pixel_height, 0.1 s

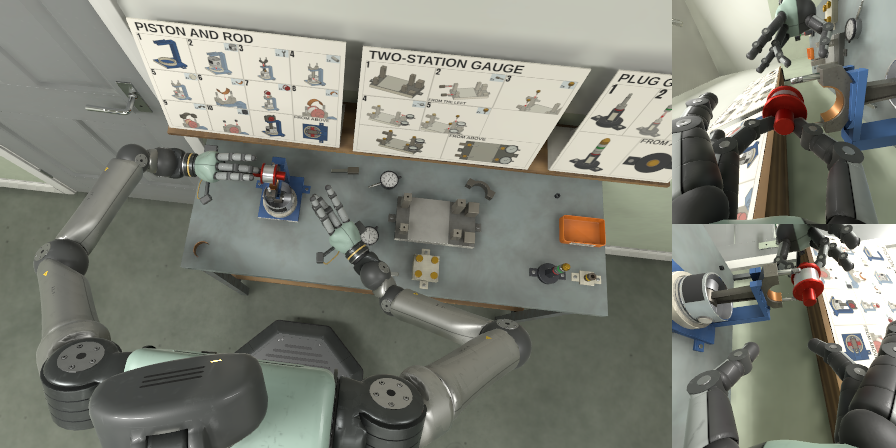R -46 1124 367, -63 -3 78, 6 -100 1, 54, tips 0 -37 145, 23 103 129, 0 35 147, -23 103 129. L -199 1070 438, 100 1 -10, 2 96 29, 14, tips 0 17 144, 23 -77 145, 0 -15 145, -23 -77 145. Base. Camera 1307, 0 96 27, 100 0 0

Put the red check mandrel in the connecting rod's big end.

R316203183500500500501i500500500m500500500r500500500 L255170236500499499486t500476488i500499500m500535479r500500500 B500500500
